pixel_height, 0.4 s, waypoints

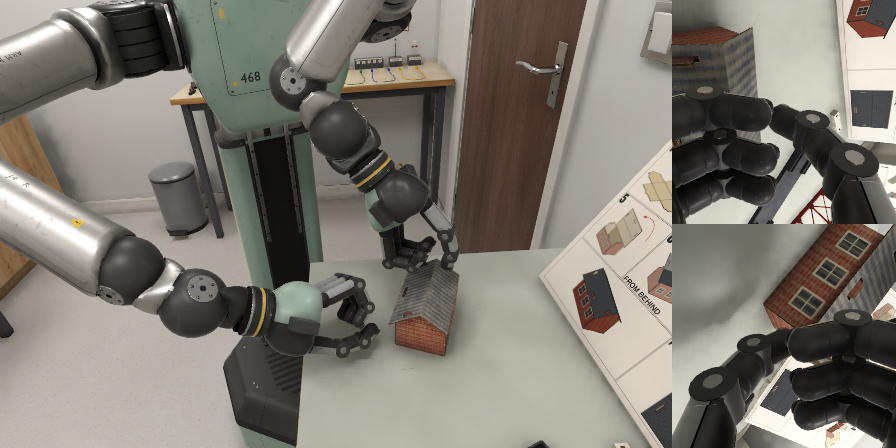R 13 426 396, 84 49 24, 27 -75 61, 0, tips 0 0 145, 23 11 108, 0 11 108, -23 11 108. L 128 360 455, 59 76 -28, 68 -65 -34, 0, tips 0 -1 144, 23 -15 112, 0 -11 109, -23 -11 108. Base. Camera 470, -4 54 84, 100 7 0

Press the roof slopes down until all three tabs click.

R364339057485484522501t500500501i500500500m500500500r500500500 L448233140514476541500t500501500i500504496m500500500r500500500 B500500500
